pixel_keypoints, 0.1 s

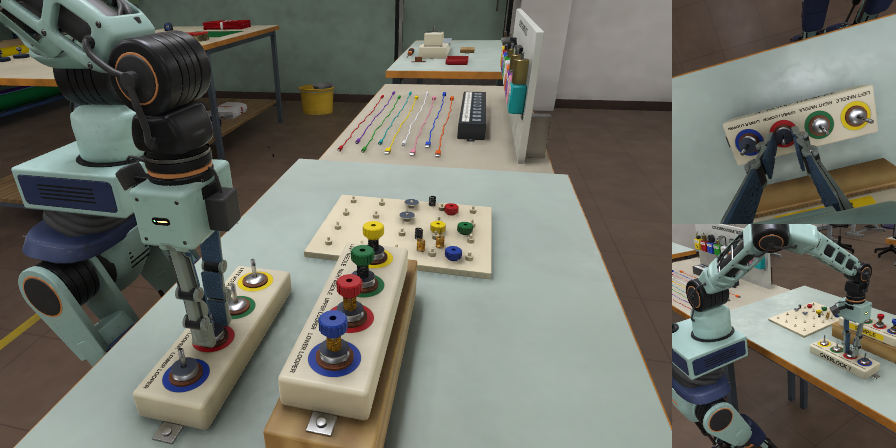R -147 111 566, 4 89 46, 26 -45 85, 27. Base. Camera 1277, -3 -89 -46

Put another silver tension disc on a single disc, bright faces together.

R357505500362663492386618507 B500500500
